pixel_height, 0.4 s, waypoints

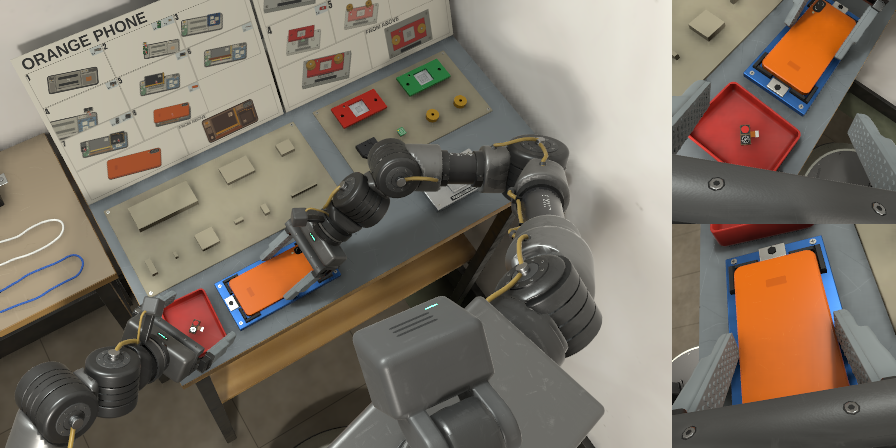R -39 1193 474, -66 64 -40, -52 0 85, 76. L -163 1105 359, 42 64 64, 83 0 -55, 110. Base. Camera 1217, 5 90 43, 100 -5 0

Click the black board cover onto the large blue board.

R278273024501500498490 L197317111500500500500
